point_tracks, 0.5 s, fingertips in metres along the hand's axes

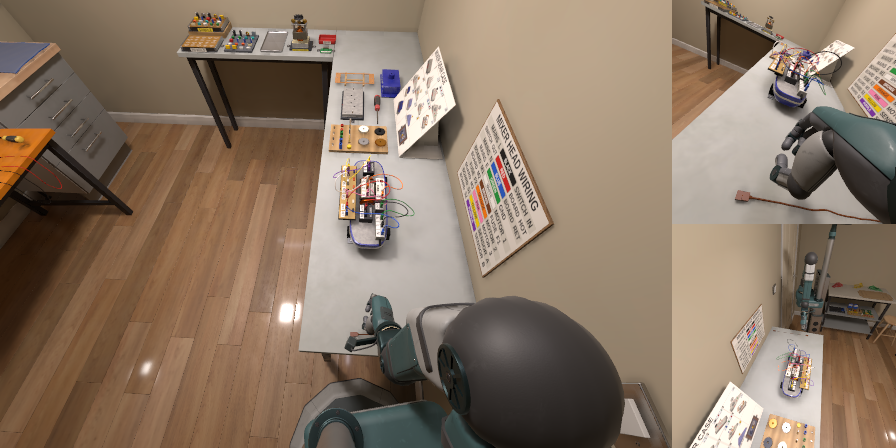R 82 250 735, -28 43 86, 29 -81 50, 1, tips 17 35 106, 18 59 107, 6 43 74. Base. Head 82 58. Camera 855, 0 -53 -85
0: (384.2, 307.1, 0.632)
1: (364.2, 318.1, 0.730)
2: (366.0, 310.4, 0.740)
3 thumb: (0.017, 0.035, 0.106)
4 index: (0.018, 0.059, 0.107)
5 middle: (0.006, 0.043, 0.074)
base: (0.000, 0.000, 0.000)
head: (1.432, 1.014)

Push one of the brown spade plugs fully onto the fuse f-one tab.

0: (381.7, 320.6, 0.657)
1: (362.6, 329.7, 0.755)
2: (364.3, 321.9, 0.766)
4 index: (0.018, 0.060, 0.107)
5 middle: (0.007, 0.043, 0.074)
